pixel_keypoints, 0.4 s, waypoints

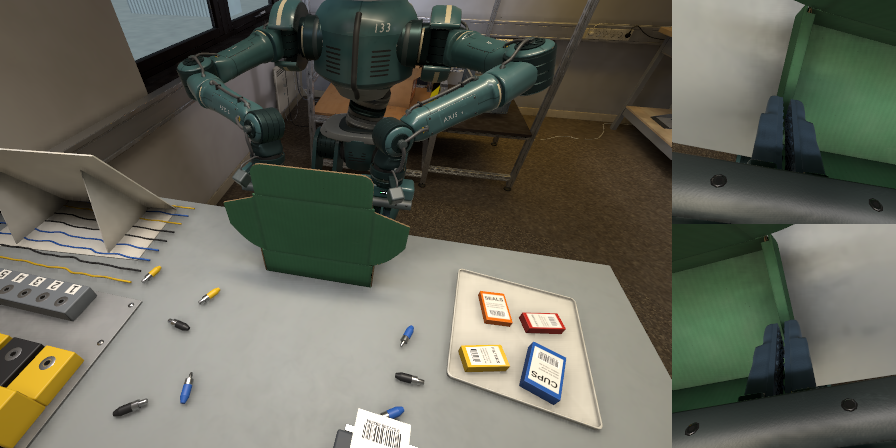R -144 -16 719, -3 84 55, -98 -13 15, 4. L 94 15 688, -5 83 55, -98 -14 13, 5. Base. Camera 581, 0 -74 -68

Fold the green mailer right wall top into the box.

R432420506441492506434490505 L549438506537511504545513506
